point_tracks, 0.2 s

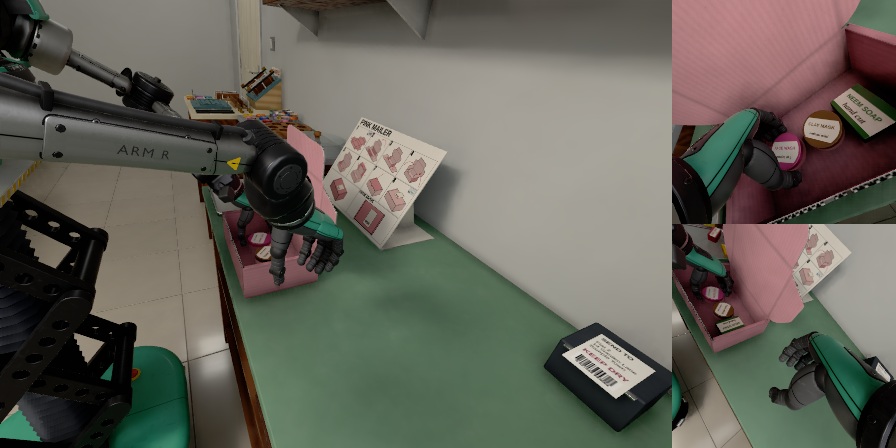R -65 66 468, -23 84 49, 55 -30 78, 43, tips 15 18 125, 21 76 125, 4 76 125, -12 77 122, -27 78 109. L -194 38 788, -10 87 48, -89 14 -44, 66, tips 15 -6 124, 21 -87 125, 4 -87 125, -13 -88 122, -27 -86 110. Base. Camera 457, 9 -87 -49
0: (307.2, 196.7, 0.409)
1: (277.8, 275.6, 0.443)
2: (305.5, 258.4, 0.492)
3: (0.015, 0.018, 0.125)
4: (0.021, 0.076, 0.125)
5: (0.004, 0.076, 0.125)
6: (-0.012, 0.077, 0.122)
7: (-0.027, 0.078, 0.109)
10: (258.3, 194.7, 0.731)
11: (242.0, 240.6, 0.769)
12: (275.5, 235.2, 0.807)
13: (0.015, -0.006, 0.124)
14: (0.021, -0.087, 0.125)
15: (0.004, -0.087, 0.125)
16: (-0.013, -0.088, 0.122)
17: (-0.027, -0.086, 0.110)
base: (0.000, 0.000, 0.000)

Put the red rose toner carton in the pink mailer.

0: (307.2, 196.7, 0.409)
1: (277.9, 275.6, 0.443)
2: (305.4, 258.4, 0.492)
6: (-0.012, 0.076, 0.121)
10: (258.0, 181.8, 0.715)
11: (241.6, 229.3, 0.753)
12: (275.7, 224.4, 0.791)
13: (0.015, -0.007, 0.124)
16: (-0.012, -0.088, 0.122)
17: (-0.028, -0.090, 0.109)
